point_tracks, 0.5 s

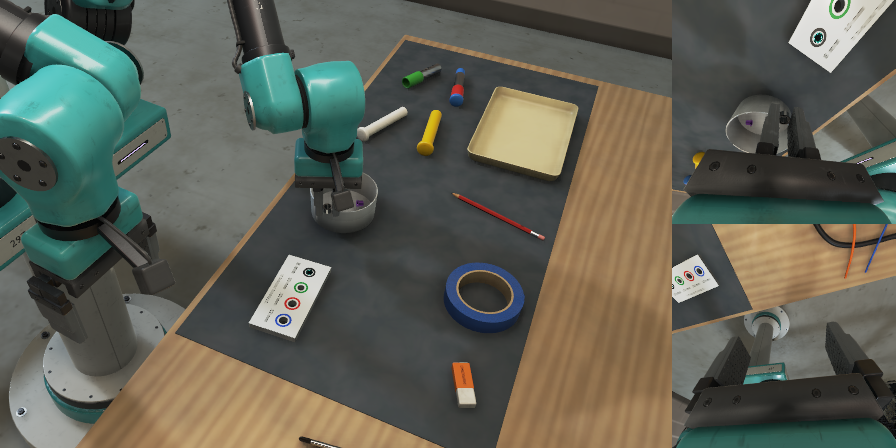R -229 65 627, -3 71 70, -49 60 -63, 94. L -13 -33 952, -3 71 70, -100 -2 -2, 14. Camera 723, 3 -72 -70
0: (74.2, 198.5, 0.543)
1: (144.5, 251.7, 0.663)
2: (62.3, 328.0, 0.591)
10: (328.3, 137.4, 0.868)
11: (315.5, 201.1, 0.952)
12: (337.9, 201.6, 0.953)

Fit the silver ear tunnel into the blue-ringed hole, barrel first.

0: (74.9, 197.9, 0.543)
1: (144.9, 251.4, 0.663)
2: (62.7, 327.6, 0.591)
10: (295.9, 199.6, 0.801)
11: (287.1, 262.4, 0.885)
12: (307.8, 263.2, 0.885)
